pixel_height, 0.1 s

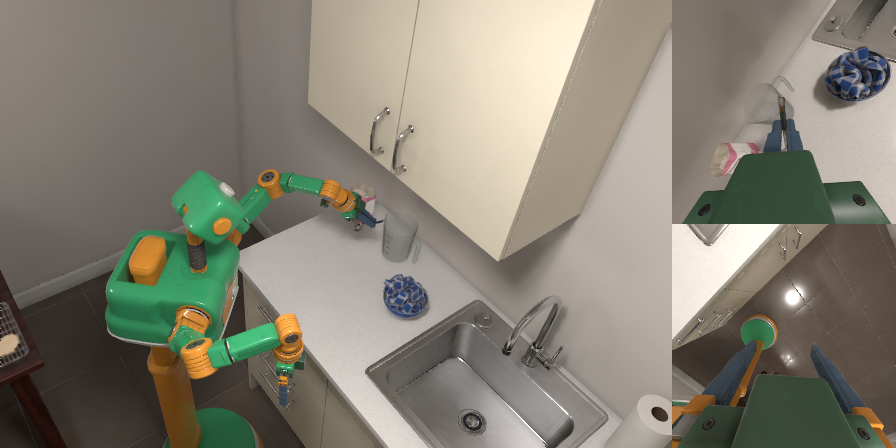R -31 1334 805, 0 100 0, -14 0 -99, 80. L 207 1352 1417, 63 74 22, -14 39 -91, 7. Camera 1597, 5 69 72, 100 -7 0

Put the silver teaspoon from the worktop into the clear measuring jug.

R286384263 L379214252489482483493
